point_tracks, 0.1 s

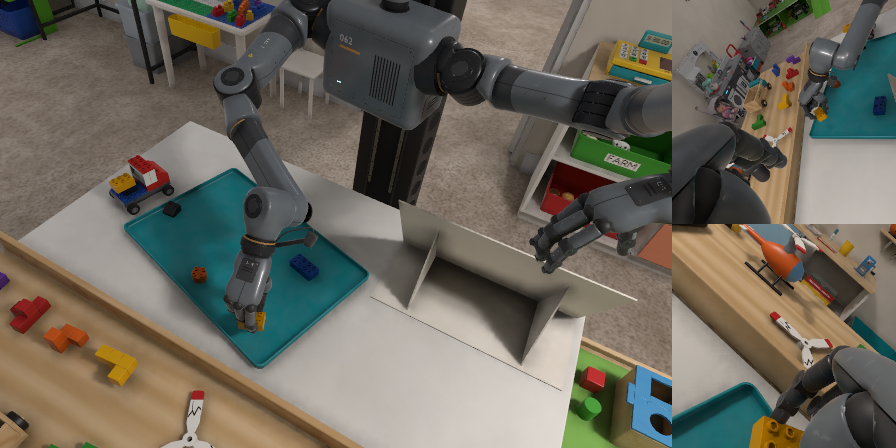R -158 180 894, -8 71 70, -34 64 -69, 12, tips 15 27 123, 25 67 125, 6 44 66, -13 41 58. L 334 31 623, -8 68 73, 100 3 8, 96, tips 17 13 122, 29 -106 123, 6 -107 125, -18 -107 121. Base. Camera 1607, 8 -68 -72
0: (250.4, 276.9, 0.810)
1: (257.4, 309.4, 0.906)
2: (249.7, 322.4, 0.883)
3: (0.015, 0.027, 0.123)
4: (0.025, 0.067, 0.125)
5: (0.006, 0.044, 0.066)
6: (-0.013, 0.041, 0.058)
10: (630.9, 179.4, 0.535)
11: (622.9, 247.0, 0.628)
12: (541.2, 245.0, 0.618)
13: (0.017, 0.013, 0.122)
14: (0.029, -0.106, 0.123)
15: (0.006, -0.107, 0.125)
16: (-0.018, -0.107, 0.121)
base: (0.000, 0.000, 0.000)

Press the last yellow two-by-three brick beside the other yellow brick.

0: (249.6, 272.3, 0.800)
1: (255.4, 307.9, 0.891)
2: (250.6, 316.2, 0.877)
3: (0.021, 0.052, 0.114)
4: (0.023, 0.042, 0.115)
5: (0.006, 0.044, 0.065)
